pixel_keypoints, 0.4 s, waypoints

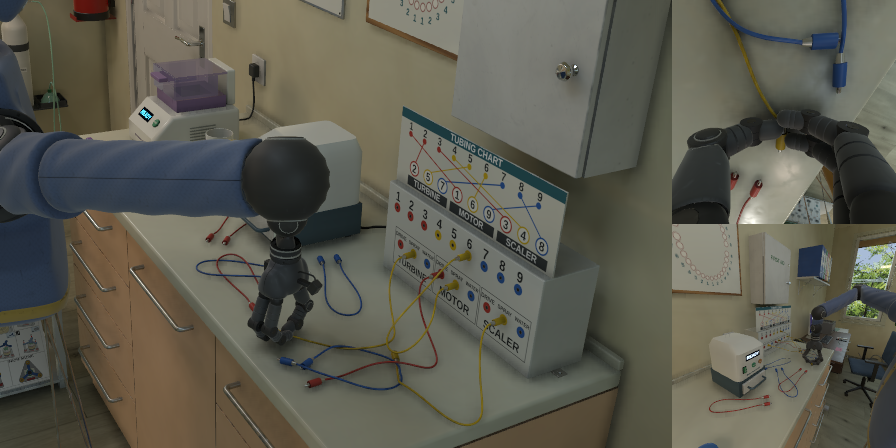R -106 222 1827, -6 90 44, -65 30 -70, 0, tips 0 -13 159, 15 1 158, -15 12 161. Base. Camera 1909, 5 -90 -44

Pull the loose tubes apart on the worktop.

R448587500453659505438673495t500487499i500522501m500511499 B500500500
